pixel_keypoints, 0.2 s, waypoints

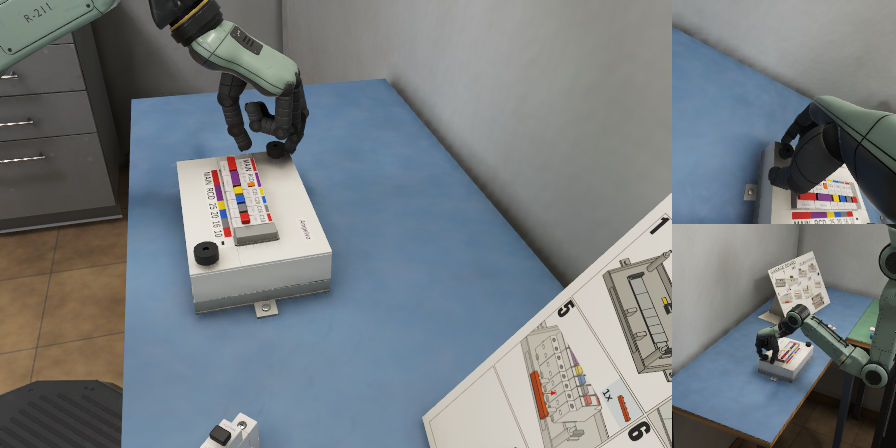R -95 -114 747, -3 79 61, 100 7 -4, 25, tips 19 26 148, 20 88 150, 8 52 89, -13 48 80. Base. Camera 451, 3 -79 -61

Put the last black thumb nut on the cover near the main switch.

R433249490422377491451380491t501500501i499499500m500500500r500500500 B500500499
